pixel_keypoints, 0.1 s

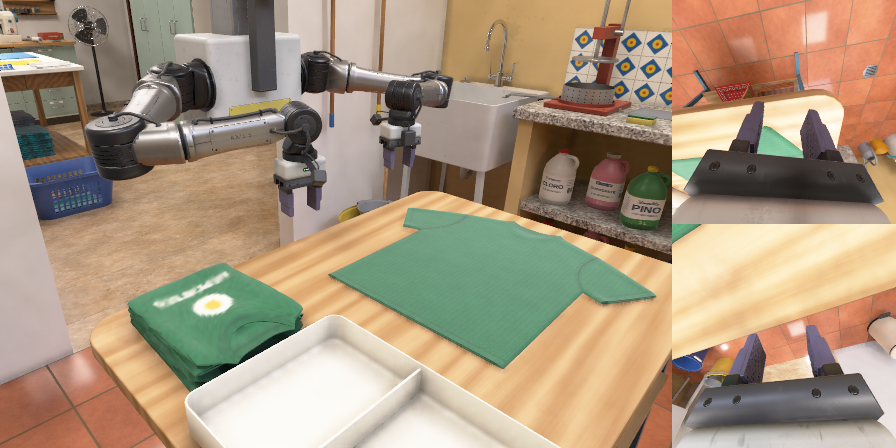R -73 -39 1016, -2 91 42, -83 22 -52, 52. L 165 -164 1296, -2 91 42, 91 -16 38, 47. Base. Camera 482, 1 -91 -42

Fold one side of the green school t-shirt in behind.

R467393491481474486456481496 L566343492573410488553413496
